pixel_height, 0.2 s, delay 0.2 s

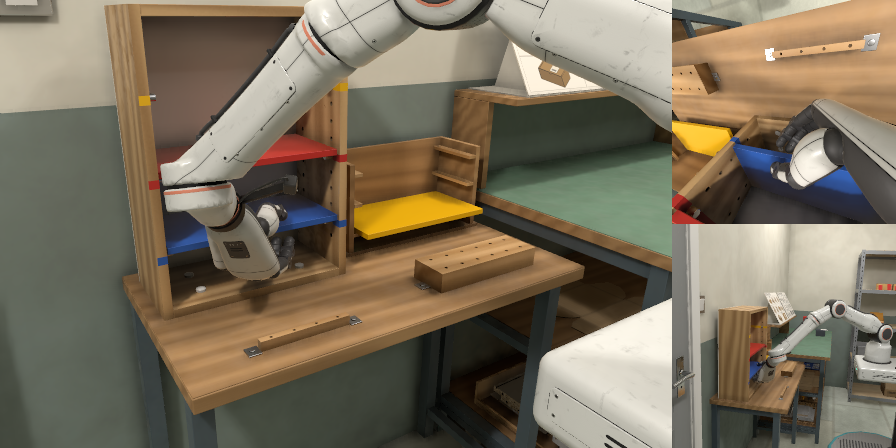R -97 362 948, 21 9 97, 8 99 -11, 30, tips 21 41 177, 30 92 178, 6 92 178, -18 93 172, -39 95 155. Base. Camera 480, 0 35 94, 100 0 0

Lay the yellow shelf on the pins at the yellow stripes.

R296238118498500499501t500500500i500501500m500500500r500500500l500500500 B500500500
